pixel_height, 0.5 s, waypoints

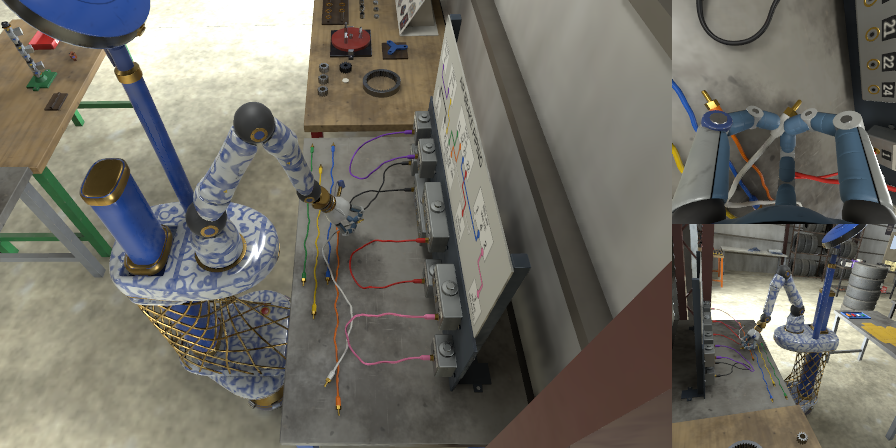R 27 1222 898, 55 82 12, 58 -28 -76, 8, tips 0 -14 133, 8 4 128, -9 10 133. Base. Camera 1305, -2 81 59, 100 3 0

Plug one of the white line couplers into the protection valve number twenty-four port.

R374231080500529489492t500505497i499499500m505491494 B500500500
